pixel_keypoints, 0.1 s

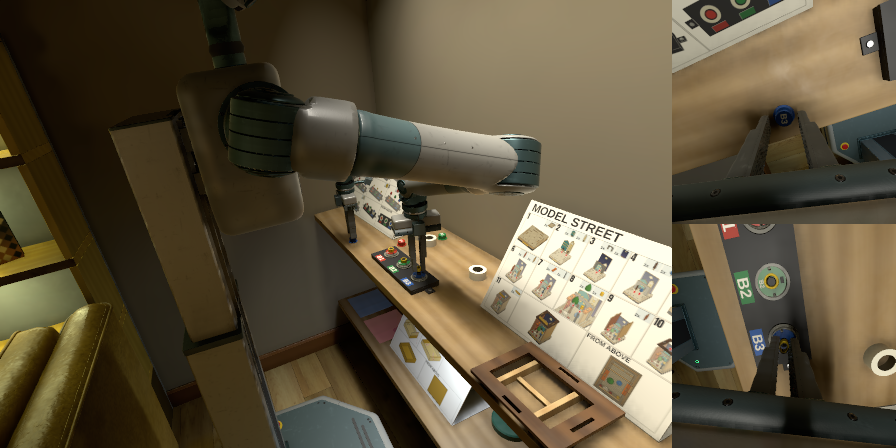R 244 124 1095, 14 90 41, 99 -15 -2, 14. L 61 32 1409, 14 90 41, 17 38 -91, 39. Base. Camera 652, -14 -90 -41

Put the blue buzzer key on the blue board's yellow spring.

R579509502577563502585562502 L512475506517522505514513505 B500500500
